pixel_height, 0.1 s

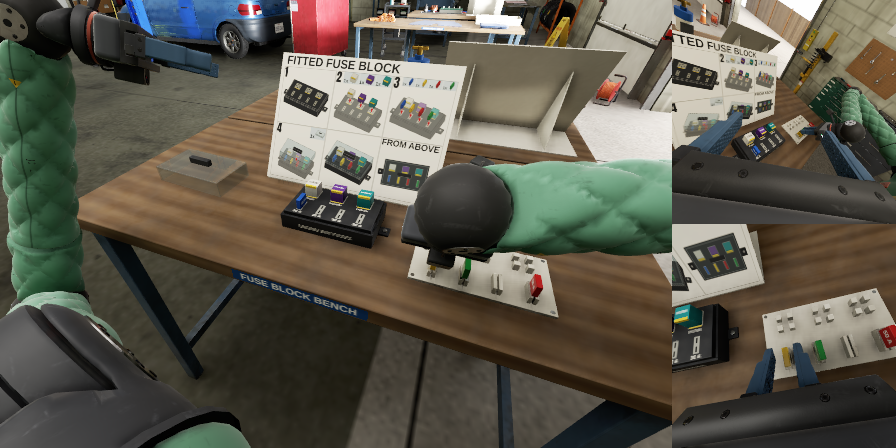R 168 339 361, 22 78 59, 93 0 -35, 26. L -191 103 497, 94 28 19, 27 -28 -92, 110. Camera 408, 0 63 77, 100 0 0

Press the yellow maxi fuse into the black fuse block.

R438244068501500500500 L206065305500500500500
